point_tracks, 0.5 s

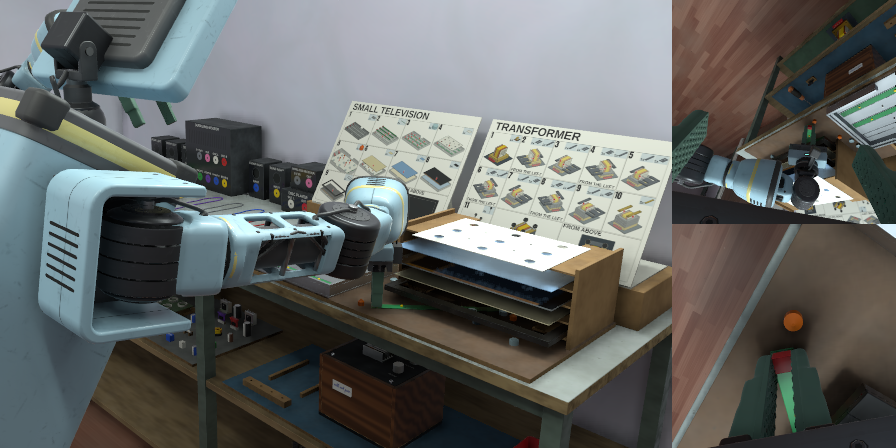R 81 148 1394, -3 97 23, 0 -23 97, 13. L -335 -194 1297, 42 91 6, 25 -18 95, 110. Base. Camera 1353, 3 -96 -28
0: (378.3, 239.2, 1.366)
1: (376.1, 300.5, 1.378)
2: (375.2, 294.9, 1.410)
10: (125.0, 57.7, 1.290)
11: (169.7, 116.5, 1.359)
12: (135.0, 118.8, 1.235)
base: (0.000, 0.000, 0.000)

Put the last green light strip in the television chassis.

0: (381.9, 239.8, 1.361)
1: (376.8, 300.6, 1.376)
2: (379.9, 296.4, 1.401)
10: (125.0, 57.6, 1.290)
11: (169.7, 116.5, 1.359)
12: (135.0, 118.8, 1.235)
